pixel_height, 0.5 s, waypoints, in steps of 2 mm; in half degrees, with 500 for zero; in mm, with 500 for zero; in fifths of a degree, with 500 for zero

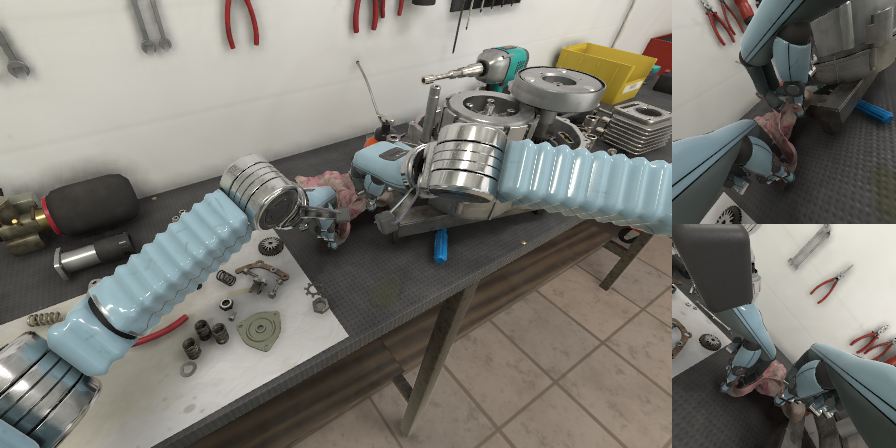R 56 357 465, 9 98 16, -50 -9 86, 0, tips 17 83 125, 18 95 128, 6 70 80, -10 65 58, -22 62 51. L -6 432 449, 19 97 -16, -20 -12 -97, 0, tips 17 -81 126, 18 -96 128, 6 -64 79, -8 -144 124, -21 -61 53. Head -19 41. Camera 1357, 0 66 75, 100 0 0

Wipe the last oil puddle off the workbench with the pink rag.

R366206500500500500500t501518492i505476490m501499497r500500500l501500500 L321251460498501500500t502479491i505523491m500502493r492484496l500500500
